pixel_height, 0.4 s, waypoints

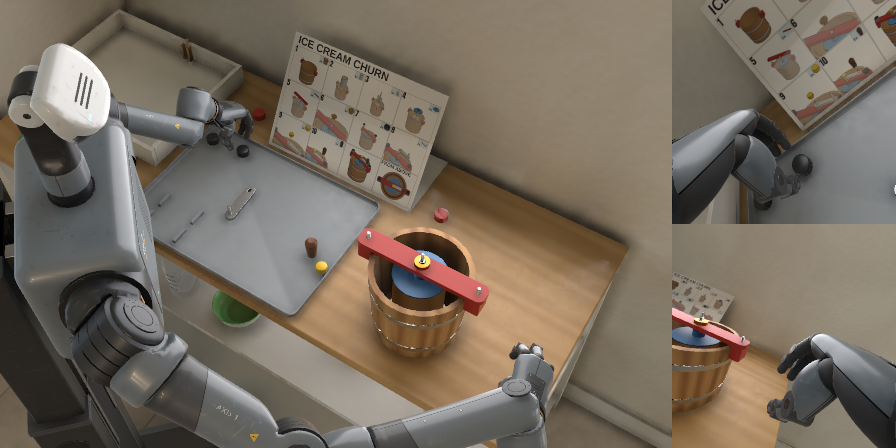R 283 1329 682, -7 87 48, 52 -38 76, 39, tips 17 19 124, 26 75 125, 6 75 124, -13 40 67. L -278 1508 1424, -1 100 0, -57 -1 -82, 38, tips 17 -19 123, 26 -74 125, 6 -74 124, -13 -40 67. Base. Camera 1572, -2 79 61, 100 2 0

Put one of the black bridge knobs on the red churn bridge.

R511371243500500500501t500500500i500500500m500500500r500500500 L241142045500500500499t500499500i500501500m500500500r500500500 B500500500
